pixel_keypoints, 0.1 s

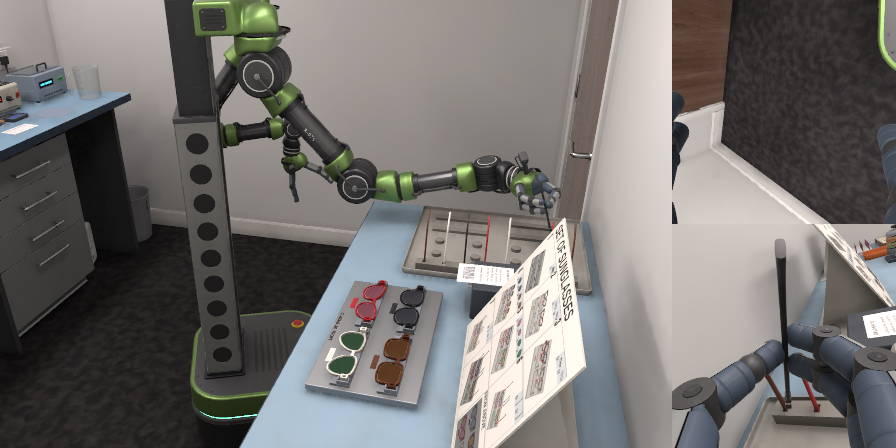R 470 -44 1398, 3 46 -89, -97 23 9, 0, tips 0 -7 145, 12 9 147, -12 8 147. L -82 -126 2203, 54 79 29, -83 46 31, 126, tips 0 75 145, 12 -74 147, -12 -74 147. Base. Camera 1652, -2 -90 -44

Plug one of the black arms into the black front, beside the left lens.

R684422480717439478709446476t500509496i500494497m500492497 L457405500460460500493431500 B500500500
